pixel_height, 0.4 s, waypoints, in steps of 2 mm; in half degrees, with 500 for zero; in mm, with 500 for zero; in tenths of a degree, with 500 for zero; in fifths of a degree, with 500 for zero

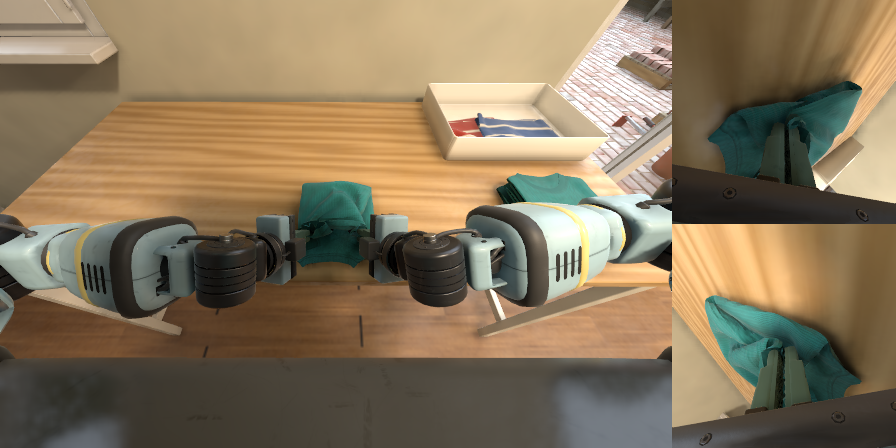R 58 406 254, -32 68 66, 0 69 -72, 5. L -69 404 251, 32 68 66, 0 -70 72, 2. Base. Head 0 55. Camera 1238, 0 82 57, 100 0 0

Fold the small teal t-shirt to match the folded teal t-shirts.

R363235418500500500517 L301235420499500500519 B501500500 E500496
